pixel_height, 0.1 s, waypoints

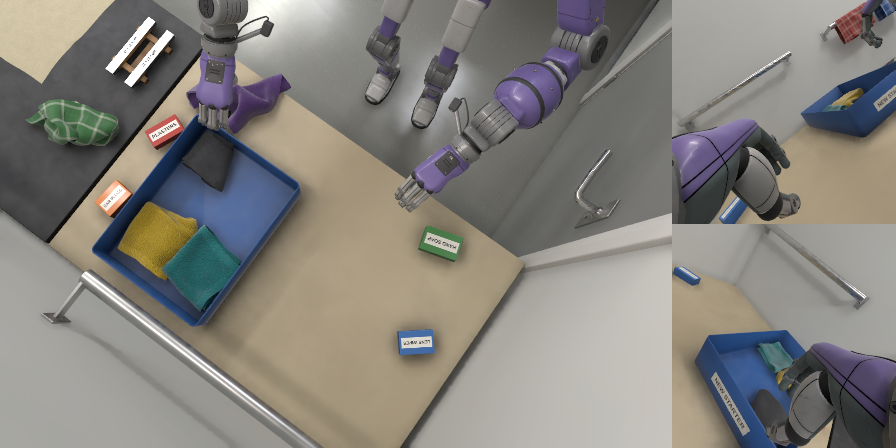R -225 1127 400, -10 98 -15, -18 -17 -97, 40, tips 15 19 125, 21 74 125, 4 74 126, -12 75 122. L 153 1189 246, -38 87 -31, 65 49 57, 34, tips 15 -23 124, 21 -72 125, 4 -72 125, -12 -73 122. Base. Camera 1302, 0 99 15, 100 0 0

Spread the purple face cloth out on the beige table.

R223107166506470505501t500500500i500501500m500500500r500500500 L385177098493522509501t500502500i500500500m500500500r500500500 B500500500
